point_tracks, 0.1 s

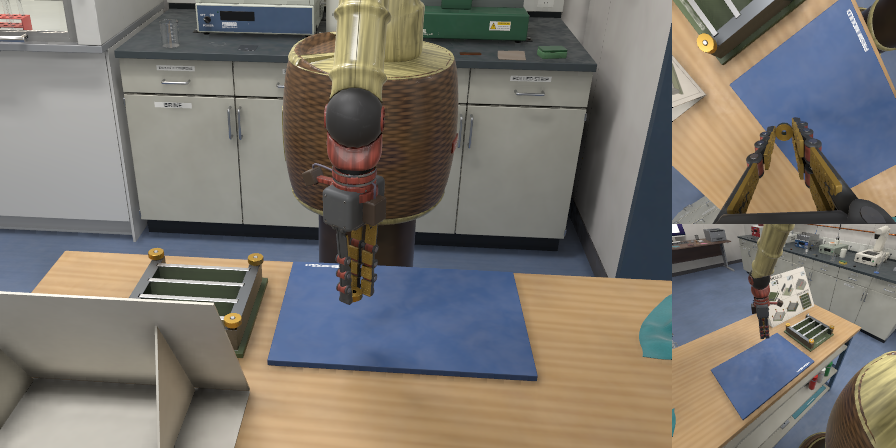R 27 97 1141, 1 88 48, 61 -38 70, 26. Base. Camera 749, 0 -88 -48
0: (353.0, 217.1, 1.083)
1: (343.8, 291.5, 1.125)
2: (361.1, 278.5, 1.157)
base: (0.000, 0.000, 0.000)

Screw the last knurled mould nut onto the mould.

0: (316.7, 216.2, 1.085)
1: (314.4, 287.2, 1.134)
2: (320.7, 281.0, 1.150)
